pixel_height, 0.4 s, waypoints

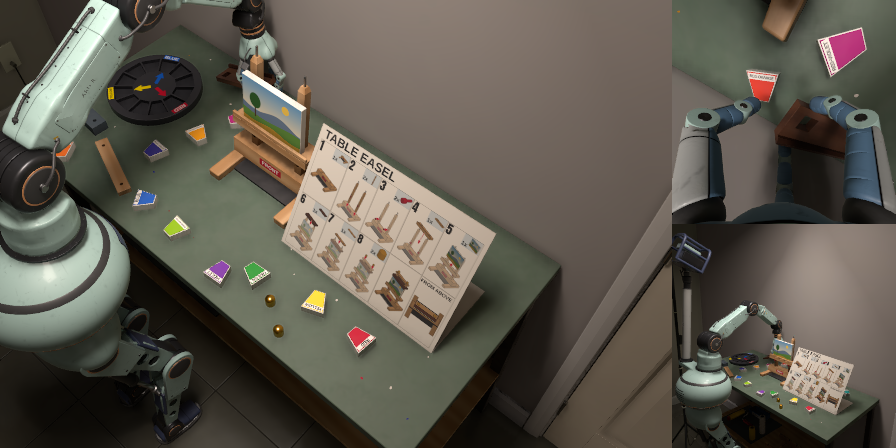R -178 1221 1308, 14 98 -10, -74 18 65, 64, tips 0 -38 147, 35 22 147, -35 21 147. Base. Camera 1304, 0 81 58, 100 0 0

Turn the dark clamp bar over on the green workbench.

R264057169501500502484t500500500i496497499m504498499 B500500500
